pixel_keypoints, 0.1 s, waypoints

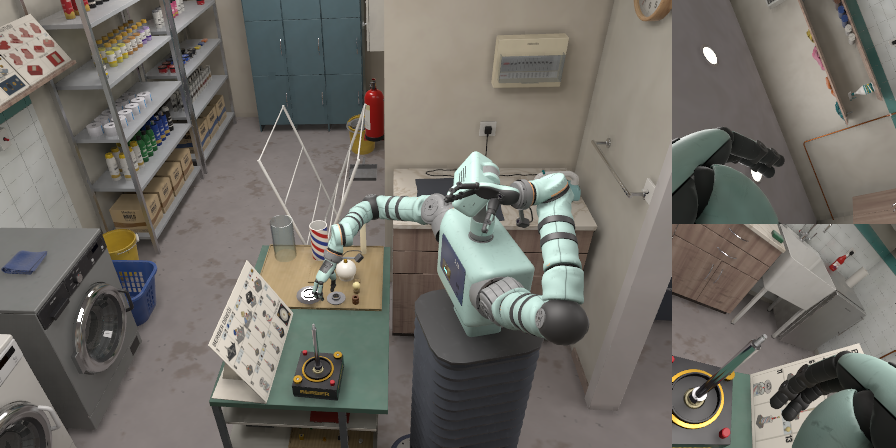R -32 227 1738, 6 82 57, -72 43 -54, 38, tips 13 14 104, 20 64 105, 6 65 105. L 275 -23 1109, -70 59 -41, 71 66 -24, 81, tips 13 10 103, 18 -89 104, 3 -90 105. Base. Camera 2340, -6 -82 -57

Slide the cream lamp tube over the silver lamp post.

R494538548504573546488586547t500499500i500501500m500500500 L661434500648505501611458501t500500500i500500500 B500500500
